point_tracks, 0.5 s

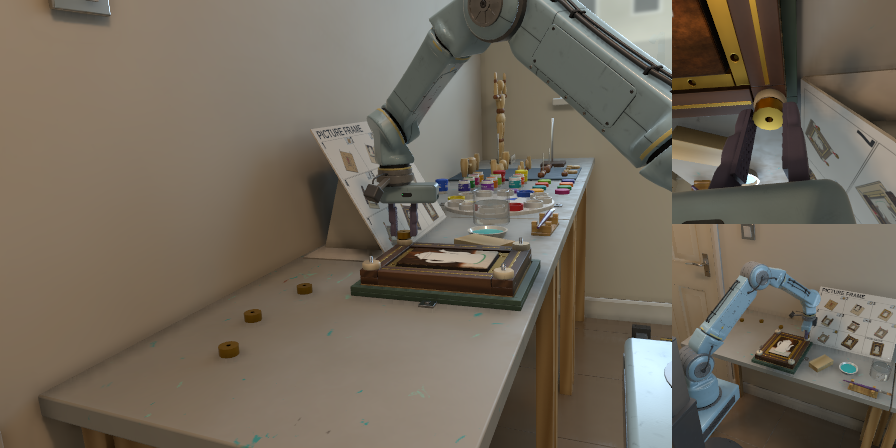R 116 10 1064, 6 98 21, -95 -1 32, 25. Base. Camera 304, -7 -98 -20
0: (393.7, 165.2, 1.039)
1: (408.1, 228.4, 1.057)
2: (384.8, 228.2, 1.071)
base: (0.000, 0.000, 0.000)

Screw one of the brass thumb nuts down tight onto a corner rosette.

0: (397.2, 167.1, 1.049)
1: (406.0, 232.8, 1.045)
2: (394.2, 226.8, 1.102)
